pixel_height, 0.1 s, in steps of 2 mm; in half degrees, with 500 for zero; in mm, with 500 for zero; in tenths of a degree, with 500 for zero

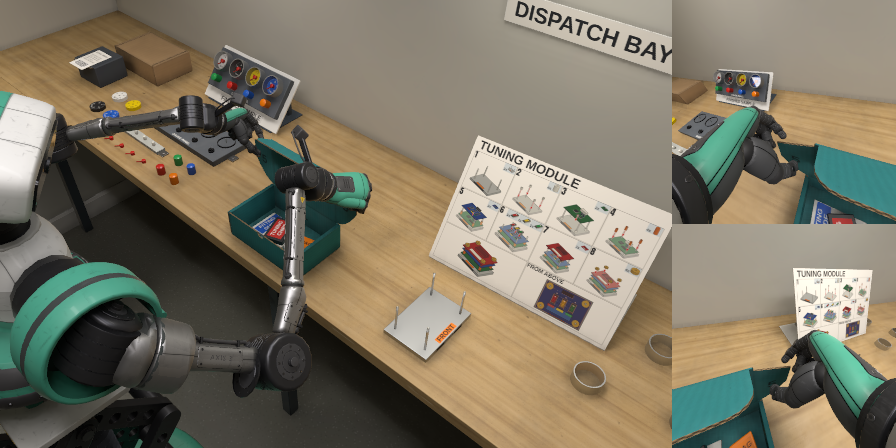R 28 826 975, 1 87 50, 99 -9 14, 24, tips 15 19 124, 15 74 125, 7 43 74, -10 40 66, -21 39 59. L -190 826 1174, 49 87 4, -6 8 -99, 25, tips 15 -19 124, 15 -74 125, 6 -44 74, -10 -40 66, -22 -39 59. Base. Camera 1886, 0 68 73, 100 0 0

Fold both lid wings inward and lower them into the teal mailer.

R349196530500500500496t500504500i500496500m500500500r500500500l499500500 L257143530500500500496t500496500i500503500m500500499r500500500l501500499
